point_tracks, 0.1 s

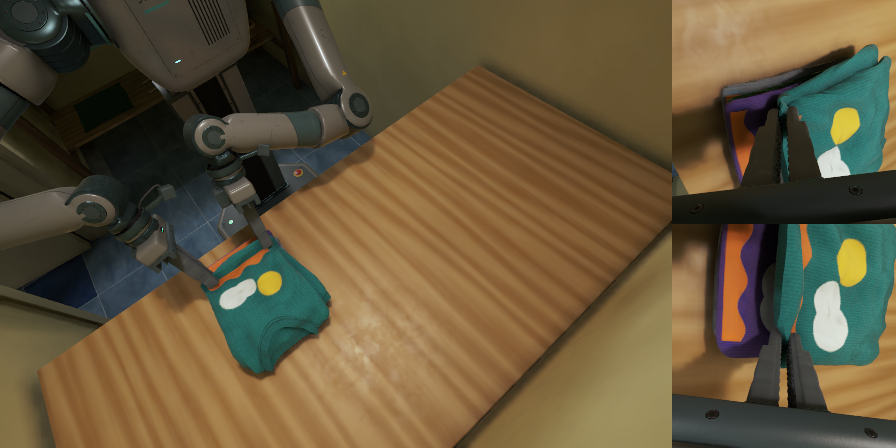R -273 121 710, 50 62 61, 45 41 -79, 8. L -162 38 743, 28 78 56, 50 38 -78, 8. Base. Camera 1540, -11 -47 -87
0: (164.6, 246.8, 0.637)
1: (208.6, 275.0, 0.721)
2: (210.5, 282.0, 0.699)
10: (240.3, 196.2, 0.676)
11: (265.9, 242.2, 0.733)
12: (261.9, 237.1, 0.754)
base: (0.000, 0.000, 0.000)

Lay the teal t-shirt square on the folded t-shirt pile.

0: (164.4, 243.9, 0.649)
1: (207.8, 272.0, 0.733)
2: (209.6, 278.9, 0.710)
10: (238.4, 194.1, 0.687)
11: (264.0, 239.6, 0.743)
12: (260.2, 234.6, 0.765)
